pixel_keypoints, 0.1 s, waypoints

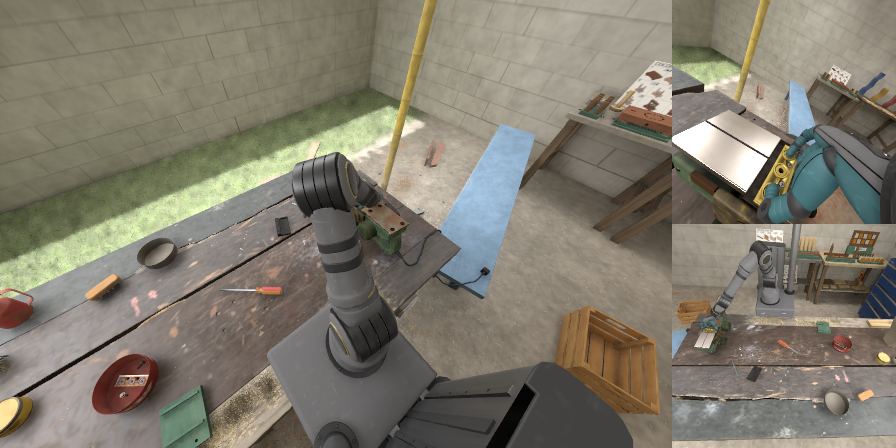R 124 -72 856, -17 39 90, 83 -43 34, 27, tips 15 13 91, 13 66 91, 6 37 53. Base. Head -38 52. Camera 1559, 0 -62 -78

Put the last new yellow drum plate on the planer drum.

R541444503528473504534468498t499506499i501494499m500500500 B500499500 E500500
